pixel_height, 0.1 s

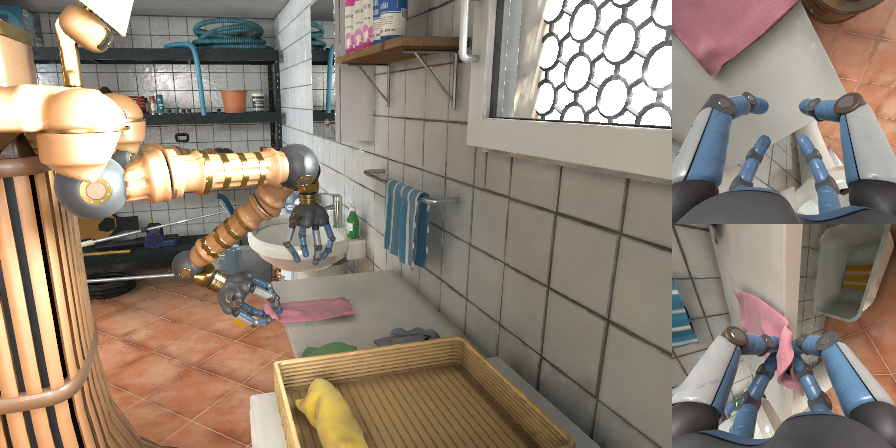R -183 594 1286, 78 58 21, -58 57 58, 13, tips 0 -18 173, 12 3 171, 3 15 172, -13 -1 172. L -90 498 1508, 1 100 0, -92 1 -39, 68, tips 0 43 179, 44 0 179, 0 -44 179, -44 0 179. Base. Camera 611, 0 25 97, 100 1 0

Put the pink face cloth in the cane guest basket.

R274310021500500501487t500508495i488497492m497487492r514501492 L309255113t500500500i500500500m500500500r499499500 B500500500
